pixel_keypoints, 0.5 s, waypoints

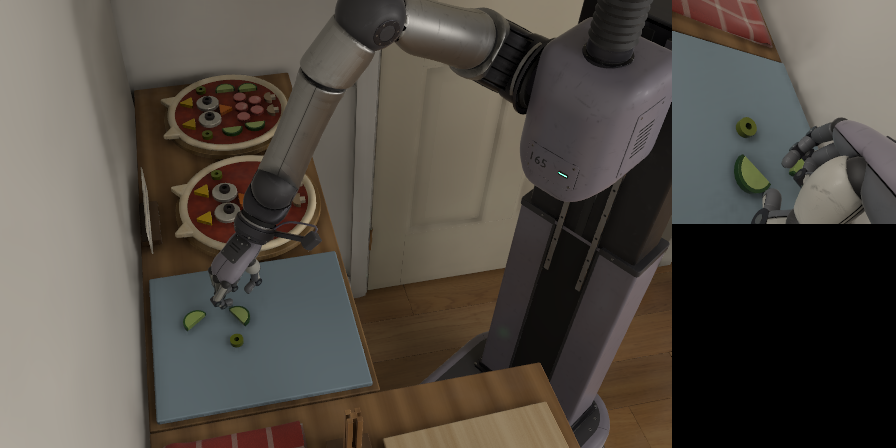R -154 118 1193, -1 69 72, -73 49 -47, 14, tips 14 21 90, 14 58 91, 6 36 62, -8 34 55. Base. Camera 987, 1 -69 -72

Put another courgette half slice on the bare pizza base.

R397563519414625518395645516t500501501i500500500m500500500r500500500 B500500500
